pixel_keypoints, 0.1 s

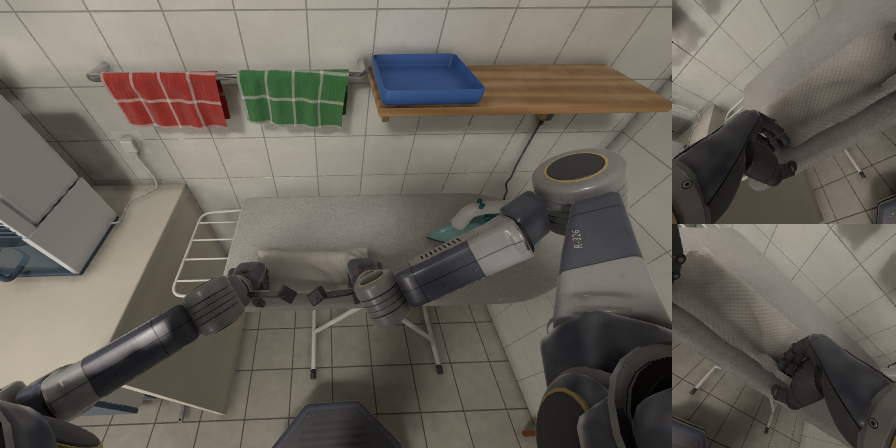R 47 159 636, 0 64 77, -7 -77 64, 26, tips 15 26 125, 21 68 125, 4 68 125, -12 68 122, -28 69 109. L -173 165 632, 0 64 77, 7 77 -64, 27, tips 15 -26 124, 21 -68 125, 4 -68 125, -13 -68 122, -28 -70 109. Base. Camera 1494, 0 -64 -77

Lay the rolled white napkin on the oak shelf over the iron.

R523559488520610493518588487t500500500i500501500m500500500r500500500l500500500 L413565488424619489426590490t500500500i500500500m500500500r500500500l500500501 B500500500
